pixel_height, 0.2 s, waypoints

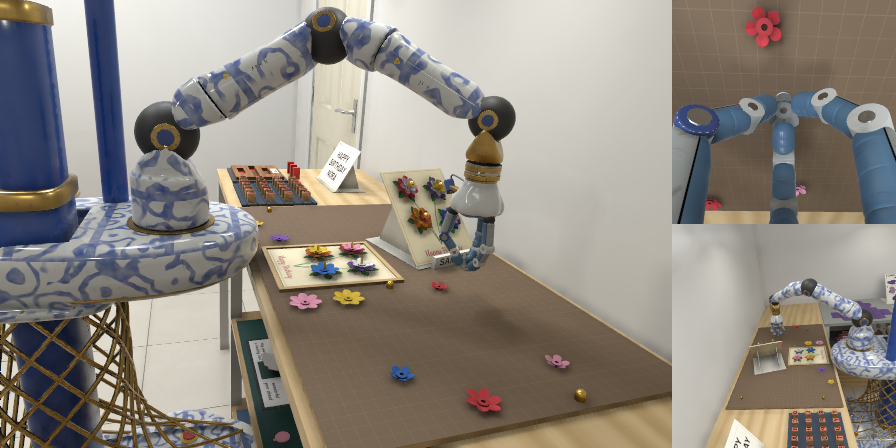R 262 312 773, 1 100 0, 98 0 -18, 15, tips 0 -14 146, 14 6 146, -14 8 147. Base. Camera 402, 2 32 95, 100 -7 0

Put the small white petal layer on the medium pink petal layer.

R445238121500487501486t500502499i496499498m506497498 B500500500
